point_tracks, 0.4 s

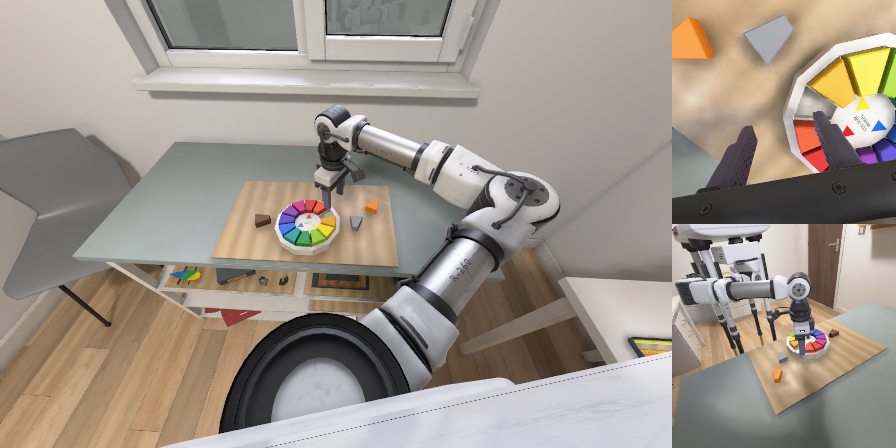R -6 -78 664, 0 62 79, -53 66 -53, 58. Camera 554, 0 -62 -78
0: (332.7, 163.1, 0.570)
1: (339.7, 189.0, 0.685)
2: (325.5, 204.9, 0.644)

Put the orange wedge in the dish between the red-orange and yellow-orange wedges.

0: (368.1, 159.7, 0.580)
1: (368.7, 185.6, 0.695)
2: (357.4, 201.4, 0.653)
